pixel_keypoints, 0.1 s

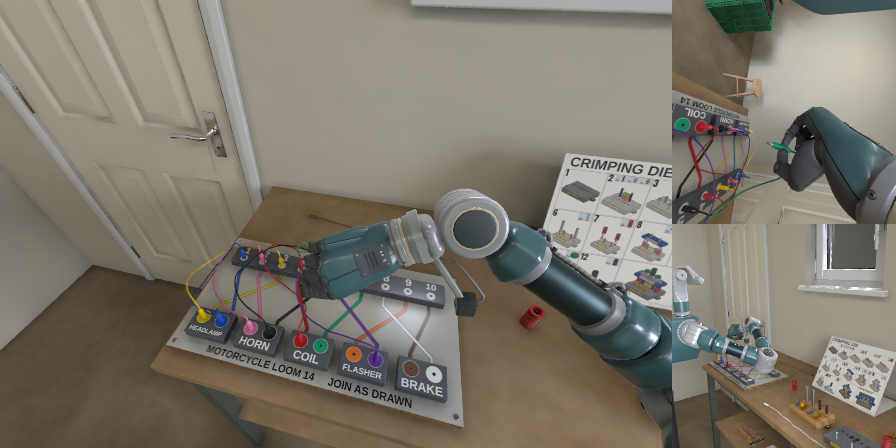R -32 74 432, -59 12 80, -72 37 -58, 0, tips 18 35 106, 19 55 108, 7 45 63, -10 43 56, -22 42 51. Base. Camera 1432, 0 -72 -69

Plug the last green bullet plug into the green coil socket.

R537600552482586526472600518t500506497i502495497m500500500r500500500l500500500 B500500500
